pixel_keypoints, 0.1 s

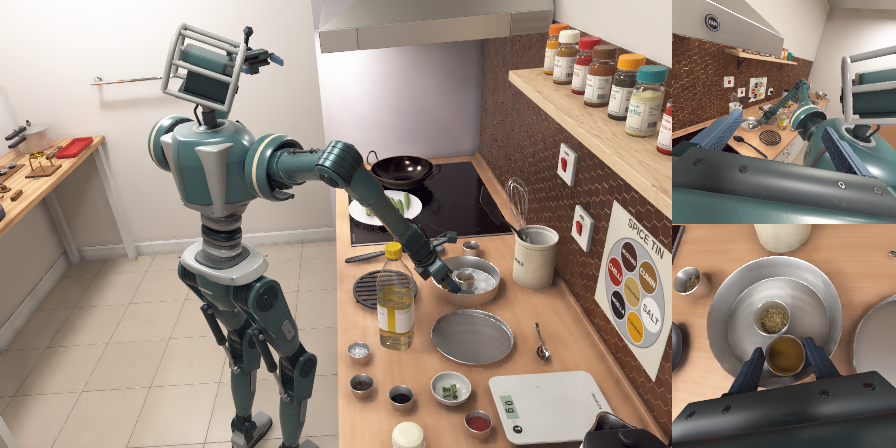R 308 158 1407, 60 58 54, 33 44 -84, 56. L -229 -500 1643, 53 44 -73, -85 34 -41, 110. Base. Camera 1805, -9 -87 -49

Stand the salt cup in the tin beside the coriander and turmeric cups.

R588542493604567494619590494 L412252500 B500500500
